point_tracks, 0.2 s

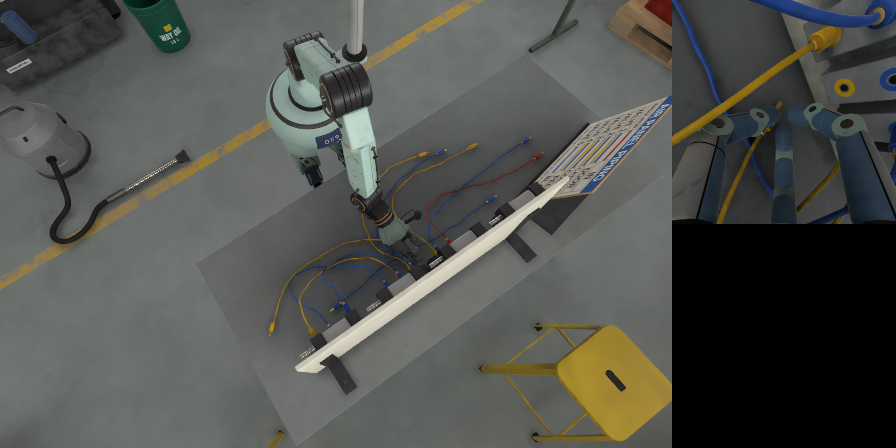R 242 105 1233, 60 74 29, -46 62 -63, 10, tips 0 -14 145, 12 6 145, -11 7 145. Base. Camera 2083, -8 -36 -93
0: (390.9, 228.2, 1.198)
1: (414.3, 253.4, 1.242)
2: (411.0, 260.0, 1.223)
3: (0.000, -0.014, 0.145)
4: (0.012, 0.006, 0.145)
5: (-0.011, 0.007, 0.145)
base: (0.000, 0.000, 0.000)

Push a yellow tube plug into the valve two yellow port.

0: (391.3, 229.6, 1.207)
1: (413.9, 255.7, 1.247)
2: (411.7, 260.0, 1.235)
3: (0.000, -0.008, 0.144)
4: (0.005, 0.003, 0.143)
5: (-0.005, 0.002, 0.142)
